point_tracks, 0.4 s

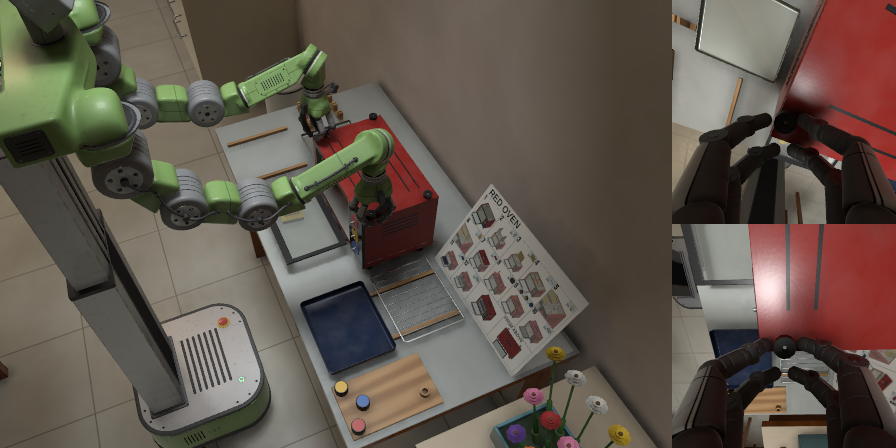R 98 -19 1549, 4 64 77, 92 -32 21, 28, tips 18 -22 147, 18 23 147, -18 12 143, -18 -11 144. L -55 -275 1770, 4 64 77, 69 54 -49, 28, tips 18 22 146, 18 -21 146, -18 -11 143, -18 11 143. Base. Camera 1442, -5 -64 -77
0: (372.5, 184.7, 1.457)
1: (363.7, 218.8, 1.544)
2: (380.3, 213.0, 1.554)
3: (0.018, -0.022, 0.147)
4: (0.018, 0.023, 0.147)
5: (-0.018, 0.012, 0.143)
6: (-0.018, -0.011, 0.144)
10: (313.9, 100.2, 1.677)
11: (322.0, 135.7, 1.758)
12: (311.5, 128.4, 1.781)
13: (0.018, 0.022, 0.146)
14: (0.018, -0.021, 0.146)
15: (-0.018, -0.011, 0.143)
16: (-0.018, 0.011, 0.143)
base: (0.000, 0.000, 0.000)

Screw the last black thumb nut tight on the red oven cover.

0: (376.2, 181.0, 1.464)
1: (373.8, 219.8, 1.539)
2: (377.6, 205.0, 1.572)
3: (0.018, -0.024, 0.146)
4: (0.018, 0.025, 0.147)
5: (-0.018, 0.023, 0.147)
6: (-0.018, -0.022, 0.147)
10: (319.1, 101.4, 1.673)
11: (330.1, 132.2, 1.767)
12: (313.1, 134.3, 1.764)
13: (0.018, 0.025, 0.147)
14: (0.018, -0.024, 0.146)
15: (-0.018, -0.023, 0.147)
16: (-0.018, 0.023, 0.146)
